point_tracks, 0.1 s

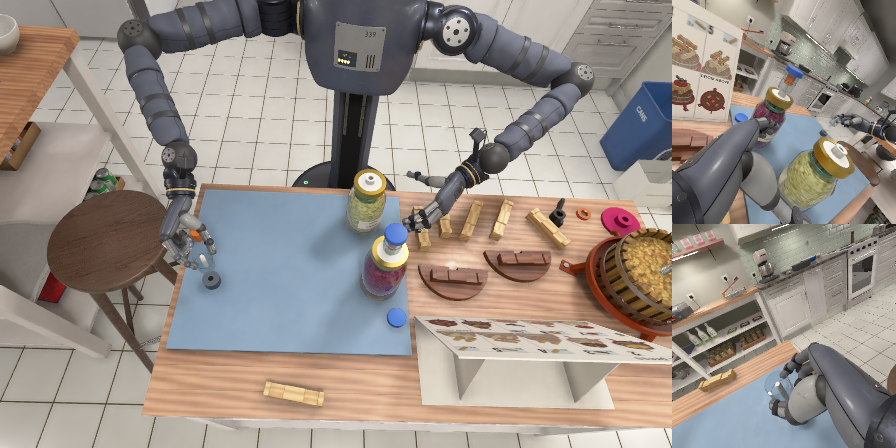R -292 72 806, 58 78 22, -67 62 -41, 20, tips 15 22 125, 16 68 126, 6 44 66, -10 40 59, -21 40 53. L 168 -63 892, -92 7 39, 17 -83 52, 96, tips 15 25 116, 21 -119 116, 4 -119 118, -13 -119 114, -28 -113 96. Base. Camera 874, 4 -53 -85
0: (161.5, 212.6, 0.779)
1: (207.2, 250.4, 0.814)
2: (192.1, 262.4, 0.798)
3: (0.015, 0.022, 0.125)
4: (0.016, 0.068, 0.126)
5: (0.006, 0.044, 0.066)
6: (-0.010, 0.040, 0.059)
7: (-0.021, 0.040, 0.053)
10: (458.0, 191.8, 0.845)
11: (407.0, 178.0, 0.923)
12: (403.8, 216.8, 0.862)
13: (0.015, 0.025, 0.116)
14: (0.021, -0.119, 0.116)
15: (0.004, -0.119, 0.118)
16: (-0.013, -0.119, 0.114)
17: (-0.028, -0.113, 0.096)
base: (0.000, 0.000, 0.000)

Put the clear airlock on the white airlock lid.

0: (166.0, 198.2, 0.749)
1: (212.1, 238.6, 0.783)
2: (203.1, 246.5, 0.773)
3: (0.017, 0.040, 0.120)
4: (0.018, 0.052, 0.121)
5: (0.006, 0.044, 0.065)
6: (-0.010, 0.041, 0.058)
10: (458.1, 191.9, 0.845)
11: (407.2, 178.1, 0.923)
12: (403.9, 216.9, 0.862)
13: (0.015, 0.026, 0.115)
14: (0.021, -0.118, 0.116)
16: (-0.013, -0.120, 0.114)
17: (-0.028, -0.116, 0.093)
